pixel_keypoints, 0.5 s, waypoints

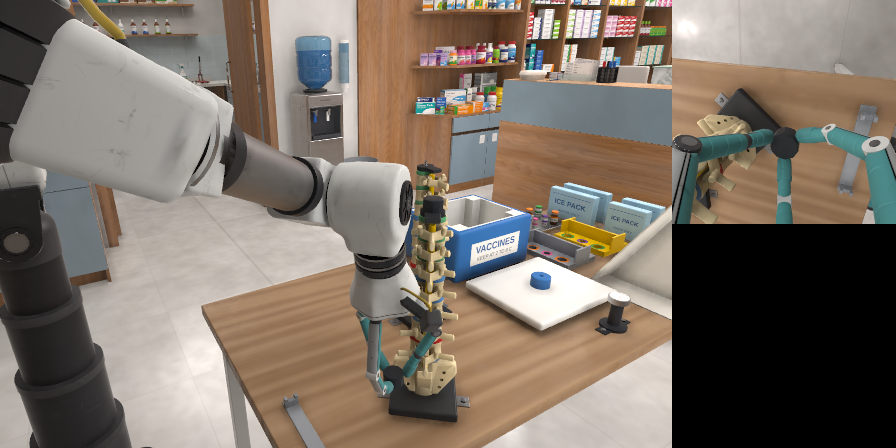R 81 211 648, 14 81 57, -99 17 1, 25, tips 0 -18 199, 17 10 199, -15 9 200. Base. Camera 566, -3 -93 -36

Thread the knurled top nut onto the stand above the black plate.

R551473408569585417546590417t500509498i488492496m512493496 B500500500
